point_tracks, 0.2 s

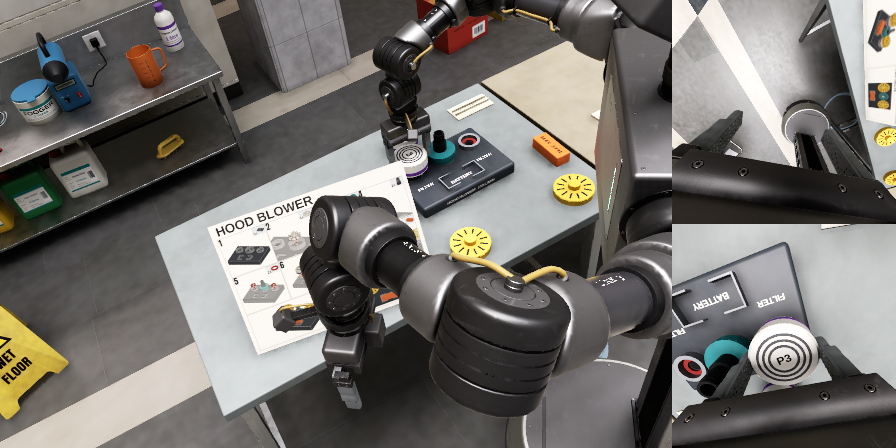R 184 -167 1520, 19 68 71, -91 40 -13, 84. L 37 204 892, 19 67 71, 22 -74 64, 110. Base. Camera 1100, -19 -67 -71
0: (403.4, 117.6, 1.435)
1: (427.3, 148.1, 1.527)
2: (390.3, 164.0, 1.514)
10: (346.0, 316.4, 0.806)
11: (368.8, 325.1, 0.933)
12: (351.6, 403.7, 0.850)
base: (0.000, 0.000, 0.000)

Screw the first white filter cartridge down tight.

0: (403.2, 117.8, 1.435)
1: (427.9, 154.8, 1.509)
2: (390.1, 157.2, 1.532)
10: (345.8, 316.2, 0.806)
11: (368.5, 324.9, 0.933)
12: (351.4, 403.6, 0.850)
